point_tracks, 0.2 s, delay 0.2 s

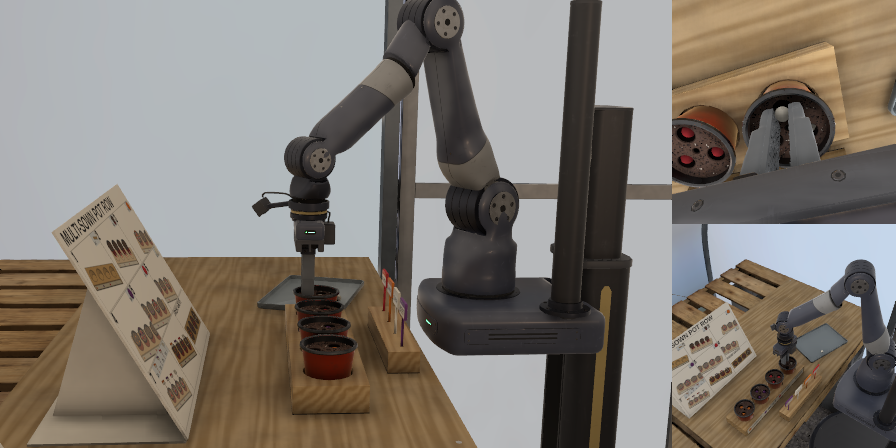R -49 109 1418, -2 98 18, -8 -18 98, 11. Base. Camera 447, 2 -98 -18
0: (307.7, 217.5, 1.397)
1: (307.0, 287.9, 1.402)
2: (306.1, 283.4, 1.433)
base: (0.000, 0.000, 0.000)

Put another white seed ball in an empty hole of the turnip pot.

0: (308.0, 217.8, 1.397)
1: (307.4, 289.4, 1.395)
2: (306.1, 282.6, 1.440)
